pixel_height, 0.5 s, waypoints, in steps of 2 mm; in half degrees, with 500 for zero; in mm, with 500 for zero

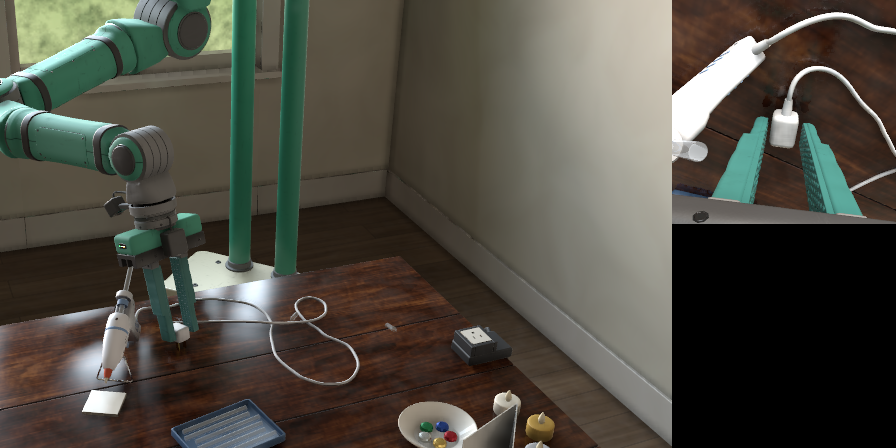R -190 813 1242, 22 95 -22, 68 1 73, 32. Camera 1758, 3 45 89, 100 -6 0

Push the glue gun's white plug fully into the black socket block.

R178327473500501500468
